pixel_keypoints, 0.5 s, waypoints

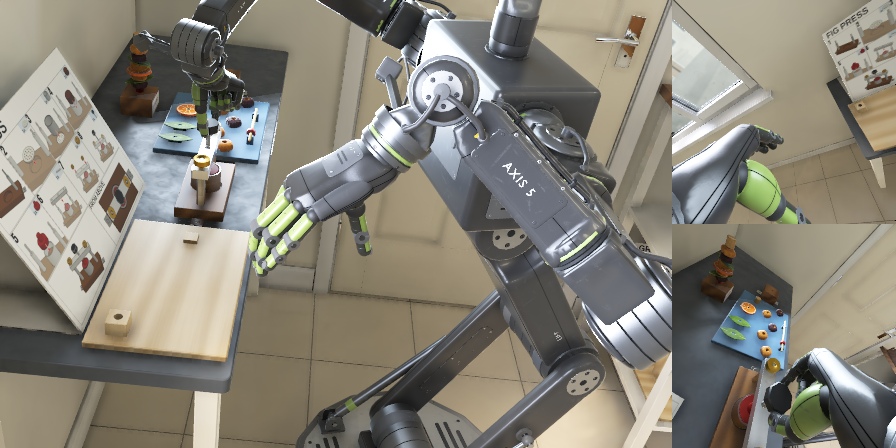R -231 -184 1386, -13 81 57, 27 -53 81, 22, tips 13 21 124, 15 72 125, 6 44 65, -9 41 58, -21 40 52. L -25 27 816, -13 82 56, 96 -5 28, 96, tips 15 12 123, 21 -106 124, 4 -106 125, -13 -107 122, -28 -104 102. Base. Camera 806, 13 -82 -56

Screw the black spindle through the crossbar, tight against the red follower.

R376258500366348510380349490t504518496i502483496m500501498r499501499l500501499 L489392500 B500500500
